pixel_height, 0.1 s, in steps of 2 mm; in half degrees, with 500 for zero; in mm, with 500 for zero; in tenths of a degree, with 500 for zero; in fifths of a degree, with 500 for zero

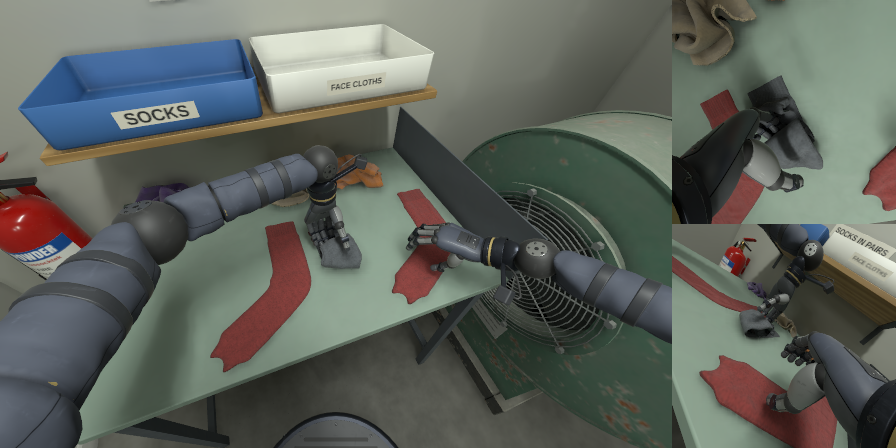R 209 543 375, -39 88 26, -73 -47 50, 62, tips 15 8 124, 21 85 125, 4 85 125, -12 86 122, -28 88 109. L 6 548 419, 34 75 -56, 39 -66 -64, 81, tips 15 -1 124, 21 -95 125, 4 -98 124, -13 -93 121, -28 -94 108. Base. Head 0 49. Camera 1400, 0 75 66, 100 0 0

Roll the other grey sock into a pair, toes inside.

R422255429500500500499t500499500r500501500l500500500 L337241428514502508498t500500500i500501500m500504501r500500500l500500500 B500500500 E501499
